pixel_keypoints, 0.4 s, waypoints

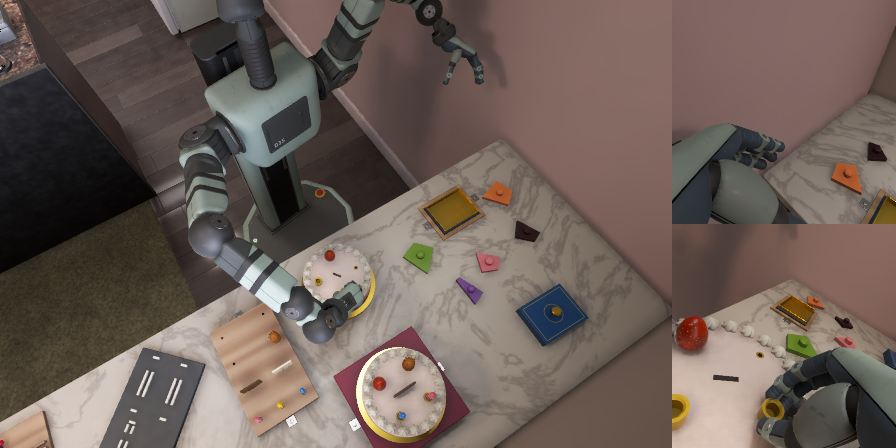R 21 173 1067, -12 10 99, 85 -50 15, 12, tips 12 27 104, 20 52 105, 5 51 105, -8 36 47. L 348 -391 1143, 4 97 25, -99 8 -15, 81, tips 13 10 103, 18 -89 104, 3 -89 105, -11 -90 102. Base. Camera 1133, -5 -44 -90

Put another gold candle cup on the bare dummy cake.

R514607511504605511510599509t501517494i499492497m500491496r500500500 L627214500 B500500500
